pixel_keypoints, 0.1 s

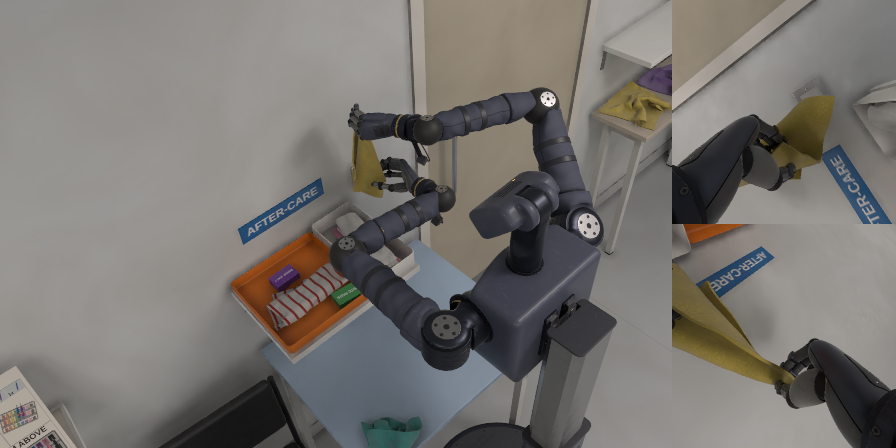R 67 -289 1665, -34 -58 74, -91 40 -10, 0, tips 16 42 122, 21 57 125, 4 55 125, -13 52 121, -27 54 110. L 118 -127 1783, -96 3 29, -18 72 -67, 17, tips 15 -31 124, 21 -63 125, 4 -65 125, -13 -61 122, -28 -63 109. Base. Camera 1763, -13 -69 -71

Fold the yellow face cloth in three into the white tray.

R541370500t500506498i500495498m500499499r500501500l500501500 L581430500539438502541429499t500497500i500503500m500504500r500502500l500502500 B500500500
